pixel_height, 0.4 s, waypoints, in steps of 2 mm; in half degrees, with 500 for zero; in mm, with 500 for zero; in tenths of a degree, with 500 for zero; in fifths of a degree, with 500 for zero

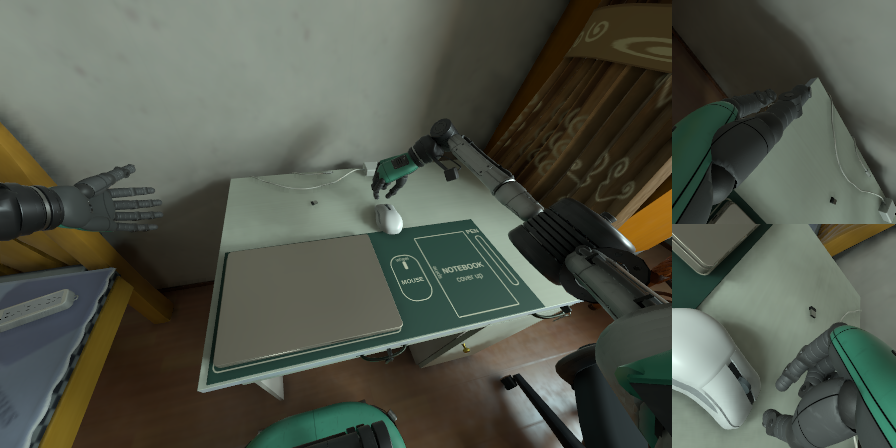R 160 428 518, -8 98 18, -98 -4 -20, 10, tips 15 29 124, 15 64 125, 7 44 74, -10 40 67, -21 39 60. L -317 280 331, 76 25 60, 59 -65 -48, 34, tips 69 -88 87, 32 -133 108, 6 -141 114, -21 -133 109, -46 -112 94. Base. Head -13 36. Camera 1221, 3 73 68, 100 -5 0

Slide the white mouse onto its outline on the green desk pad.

R380200384501499500501t501500500i500501500m500500500l500500500 L159189470t500500500i500499498r500501500l500501500 B501500500
